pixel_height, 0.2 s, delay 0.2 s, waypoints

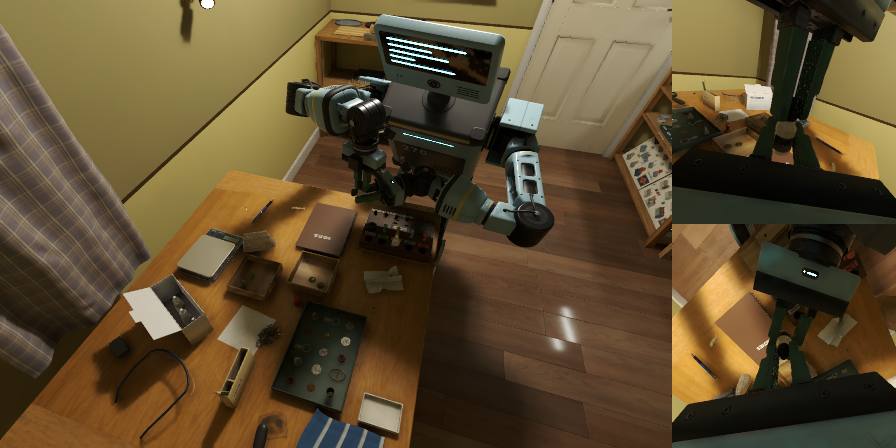R 70 614 736, 0 100 0, 75 0 -66, 16. L 59 651 732, -95 0 -32, -32 2 95, 22. Base. Camera 843, 0 72 69, 100 0 0

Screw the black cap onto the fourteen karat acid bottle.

R361184229500605501495 L356195193500500500495 B500500500
